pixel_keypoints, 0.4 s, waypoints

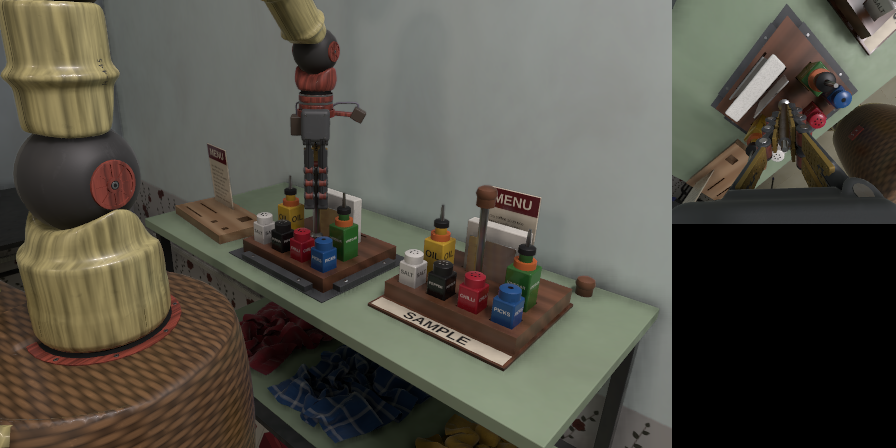R -39 -51 1020, -1 93 37, 1 37 -93, 11. Base. Camera 460, 1 -93 -37

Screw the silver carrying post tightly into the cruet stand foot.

R479371499485457493475462506
